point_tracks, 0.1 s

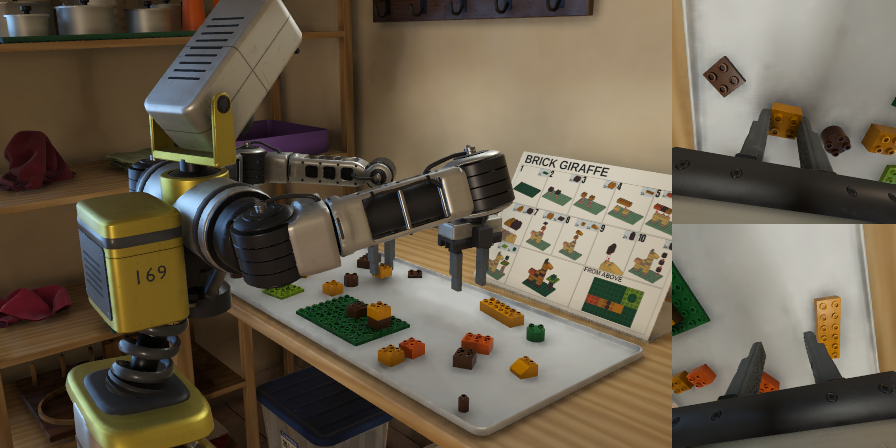R 246 106 1316, 2 96 27, 88 -15 45, 45. L 100 94 1556, 3 96 27, -82 18 -55, 30. Base. Camera 549, -3 -96 -27
0: (469.5, 217.8, 1.283)
1: (453.6, 283.4, 1.301)
2: (481.7, 277.0, 1.331)
10: (380.0, 212.8, 1.523)
11: (371.6, 268.1, 1.542)
12: (389.5, 263.2, 1.570)
base: (0.000, 0.000, 0.000)

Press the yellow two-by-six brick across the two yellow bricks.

0: (492.2, 222.9, 1.294)
1: (476.1, 287.8, 1.313)
2: (504.5, 281.4, 1.340)
10: (376.7, 209.1, 1.488)
11: (373.7, 264.2, 1.515)
12: (381.1, 262.2, 1.526)
